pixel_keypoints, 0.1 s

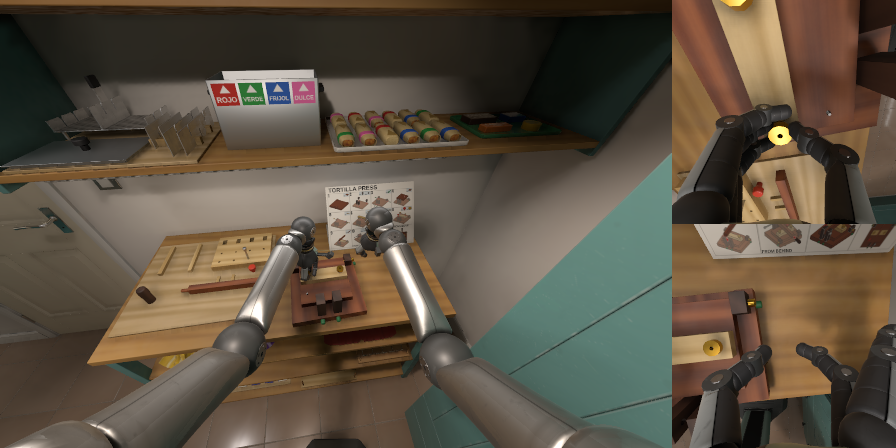R 132 110 841, 4 52 85, 99 -15 5, 27, tips 0 -23 145, 23 101 130, 0 22 147, -23 101 131. L -106 189 852, -2 75 66, -14 65 -74, 15, tips 0 13 142, 23 -1 140, 0 -19 146, -23 -16 146. Base. Head 0 41. Camera 811, 0 -75 -66

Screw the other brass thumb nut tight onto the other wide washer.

R537520500529544500539541500t500500500i500502498m500500500r500502498 L468541499469575506473570492t500474484i500501499m500523491r500518493 B500500500
